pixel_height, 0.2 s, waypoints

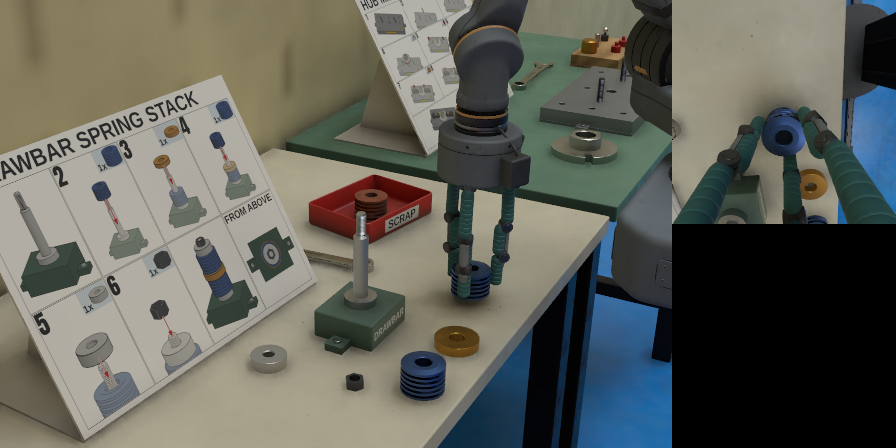R 172 594 1153, 0 100 0, 99 0 12, 49. Camera 631, 0 41 91, 100 0 0

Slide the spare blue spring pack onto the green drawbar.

R473243081500500500491
